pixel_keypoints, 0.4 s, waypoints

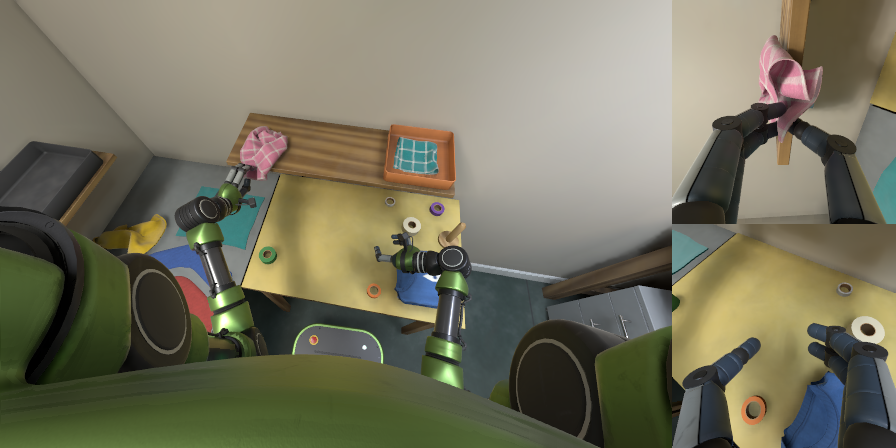R 169 69 848, -34 -28 90, 89 -41 21, 52, tips 0 -35 145, 12 34 146, -12 34 146. L -272 -166 792, 29 -81 51, -2 52 85, 0, tips 0 4 142, 12 -6 144, -12 -5 144. Base. Camera 957, 0 -46 -89

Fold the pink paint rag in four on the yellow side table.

R571552494539537492559521495t500500501i500501500m500500500 L391460475411418477409411477t500486493i500513494m500512495 B500500501
